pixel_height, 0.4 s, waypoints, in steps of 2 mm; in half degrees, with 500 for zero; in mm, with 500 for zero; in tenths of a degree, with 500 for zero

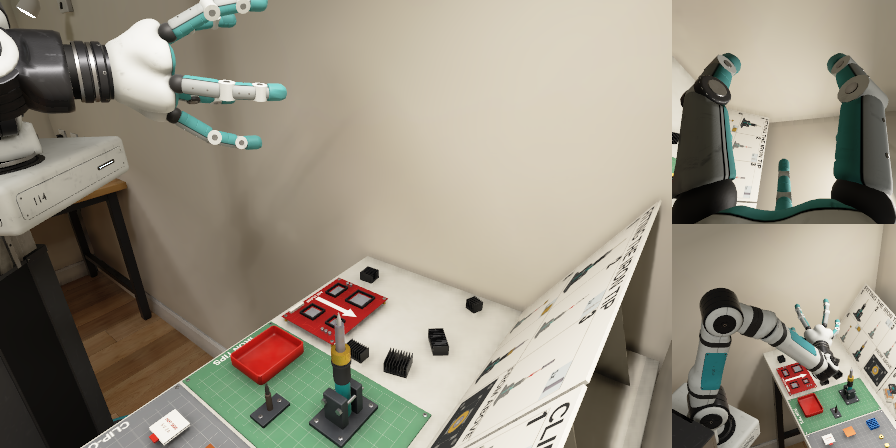R -116 44 542, 84 9 54, 52 -43 -74, 152, tips 0 -84 148, 80 -26 148, 49 68 148, -49 68 148, -80 -26 148. Base. Camera 1324, -2 42 91, 100 5 0

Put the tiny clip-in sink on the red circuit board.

R243072640500500500434t500538504i468510504m481473504r520473504l532510504 B500500500
